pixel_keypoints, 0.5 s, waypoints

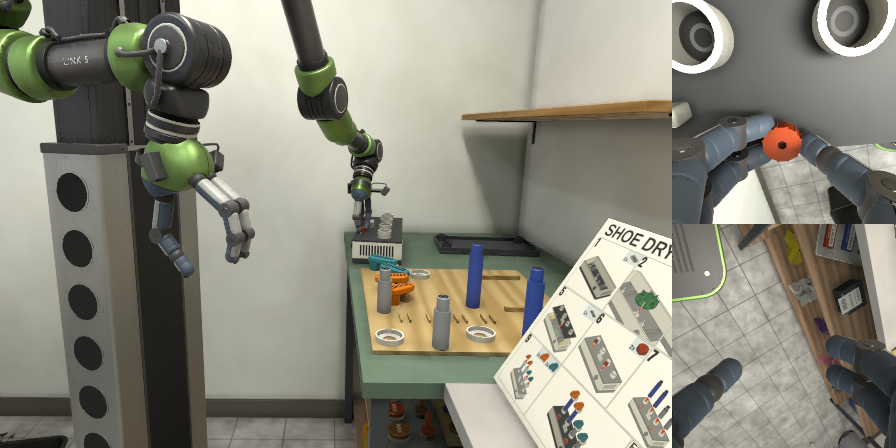R -152 39 567, 34 94 7, 88 -29 -37, 60, tips 0 -39 145, 12 38 146, -12 38 146. L 76 9 1432, 0 98 21, -33 20 -92, 15, tips 0 17 145, 12 -15 146, -12 -14 147. Base. Camera 396, 1 -98 -21

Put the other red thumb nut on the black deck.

R338406499348560501402533498t500500500i500500500m500500500 L523445500519503511526503489t500488496i500510496m500511496 B500500500
